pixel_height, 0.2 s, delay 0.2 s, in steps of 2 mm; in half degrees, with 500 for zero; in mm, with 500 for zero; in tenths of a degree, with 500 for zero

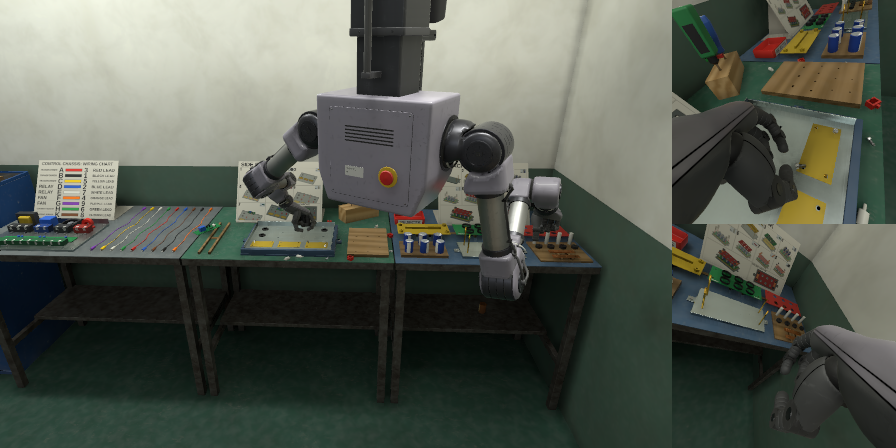R 631 592 1221, 0 100 0, 56 0 83, 11, tips 15 28 108, 22 65 109, 5 43 74, -11 40 66, -27 38 59. L -140 749 1631, 13 93 -34, -77 -12 -63, 6, tips 16 -31 109, 22 -62 110, 5 -44 74, -11 -40 66, -27 -37 60. Base. Camera 1599, 0 40 92, 100 1 0

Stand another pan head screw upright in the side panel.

R536238503500500500499t500501500i500500500m500501500r500500500l500500500 L304234418496512496499t500499500i500500500m500500499r500500499l500500499 B500500500
